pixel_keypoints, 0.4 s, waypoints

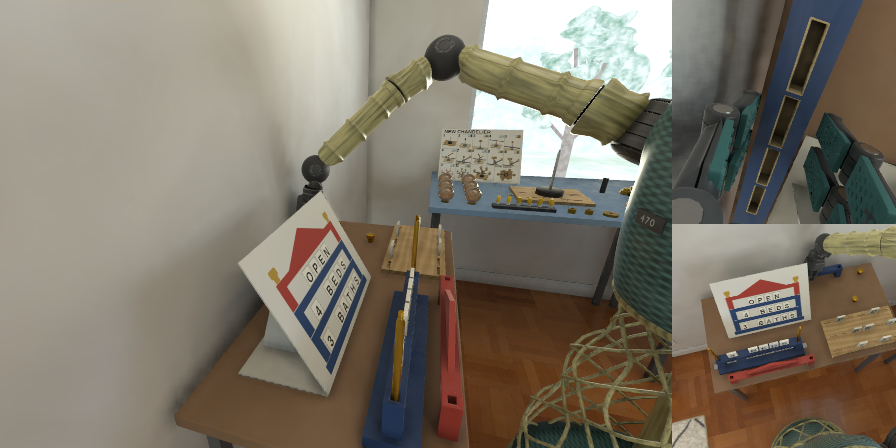R -94 55 1029, -14 96 23, 96 19 -23, 48. Camera 515, -2 -92 -39

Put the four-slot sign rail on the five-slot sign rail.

R475475504460525504480531504
